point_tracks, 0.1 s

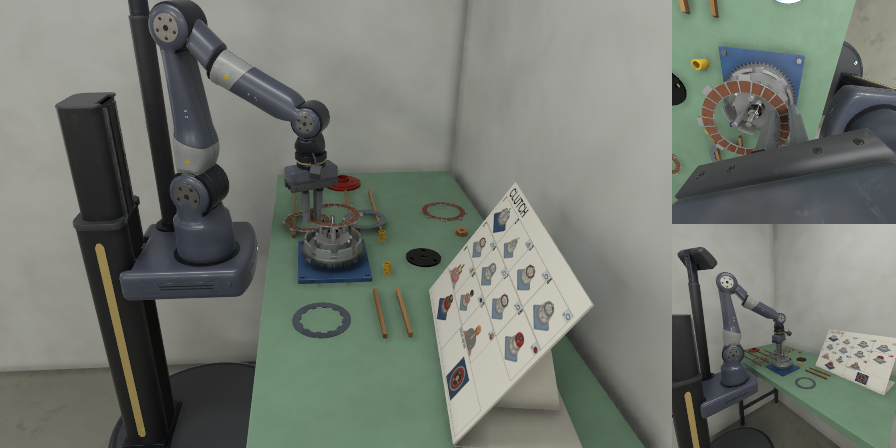R -54 -19 1212, -1 90 44, -90 19 -40, 15. Base. Camera 653, 0 -90 -44
0: (310.5, 165.3, 1.160)
1: (318.3, 213.5, 1.219)
2: (304.2, 216.3, 1.205)
base: (0.000, 0.000, 0.000)

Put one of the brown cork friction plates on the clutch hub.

0: (310.7, 166.0, 1.160)
1: (315.2, 214.7, 1.217)
2: (307.1, 216.3, 1.209)
